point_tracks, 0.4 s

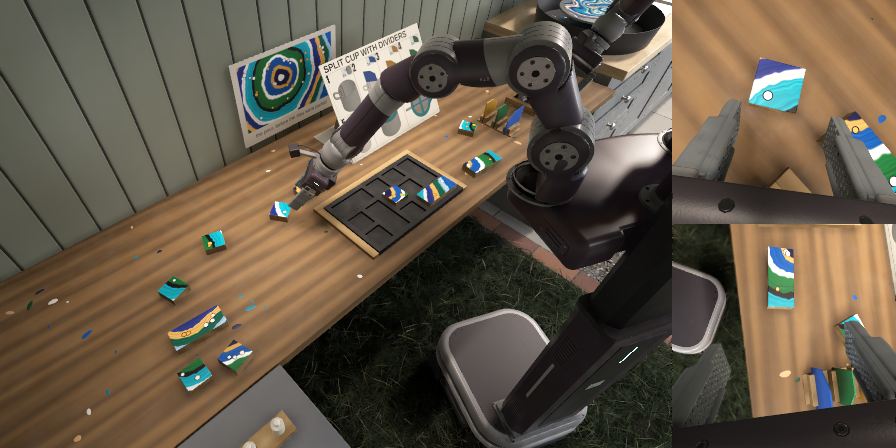R 586 -370 1150, -52 67 53, -67 -71 23, 94. L -99 -78 1110, -56 49 67, 16 -73 67, 68. Base. Camera 844, -1 -67 -74
0: (587.6, 47.5, 1.087)
1: (567.2, 100.1, 1.137)
2: (534.3, 73.5, 1.163)
10: (322.1, 166.9, 1.030)
11: (300.9, 182.1, 1.139)
12: (293.5, 205.0, 1.081)
base: (0.000, 0.000, 0.000)

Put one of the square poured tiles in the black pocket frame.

0: (587.4, 47.6, 1.087)
1: (567.0, 100.2, 1.137)
2: (534.1, 73.6, 1.164)
10: (310.4, 174.4, 1.034)
11: (291.7, 187.3, 1.146)
12: (281.7, 210.2, 1.089)
